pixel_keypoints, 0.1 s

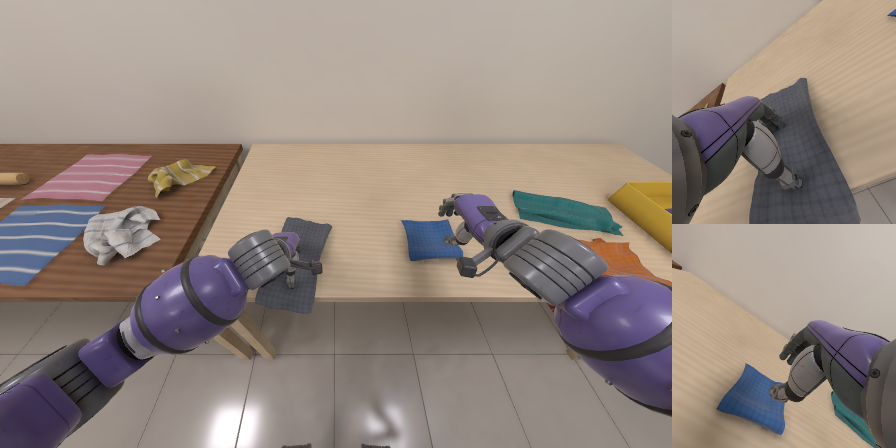R 242 3 486, -1 27 96, 0 -96 27, 44, tips 15 17 124, 21 76 125, 4 76 125, -12 77 122. L -103 102 550, 0 66 75, 5 75 -66, 83, tips 14 1 125, 21 -95 125, 4 -98 125, -13 -91 121. Base. Head 0 48. Camera 1292, 0 -67 -74

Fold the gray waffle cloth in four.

R644472500612520502608482499t500500500i500500500m500501500r500501500 L449519499458594495458536503t502502500i500499500m500500500r500500500 B500500500
